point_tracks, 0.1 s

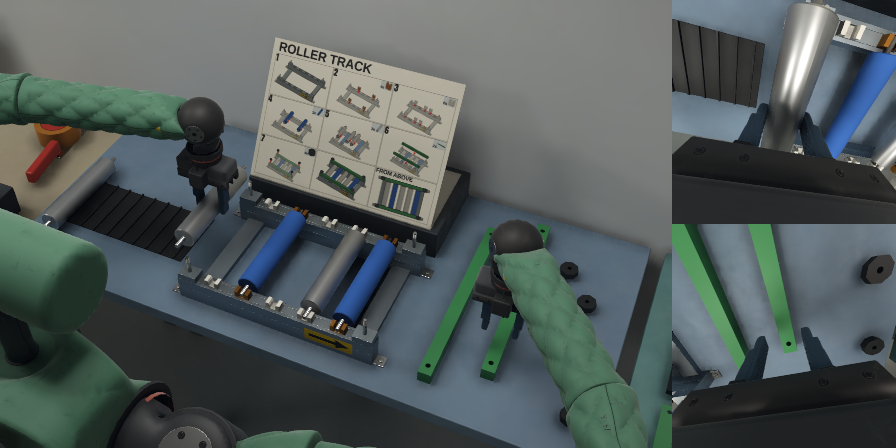R 300 186 1584, 1 72 69, 92 27 -30, 46. L -249 -41 1757, 1 72 70, 91 29 -31, 43. Base. Camera 1322, -1 -72 -69
0: (508.4, 281.0, 1.501)
1: (482.6, 320.0, 1.594)
2: (517.9, 331.2, 1.574)
10: (205.0, 156.6, 1.674)
11: (225.2, 206.9, 1.748)
12: (198.0, 198.0, 1.767)
base: (0.000, 0.000, 0.000)

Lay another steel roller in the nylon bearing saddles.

0: (508.3, 281.0, 1.500)
1: (482.4, 320.0, 1.593)
2: (517.8, 331.1, 1.574)
10: (228.0, 159.3, 1.647)
11: (245.6, 209.5, 1.723)
12: (222.1, 201.9, 1.739)
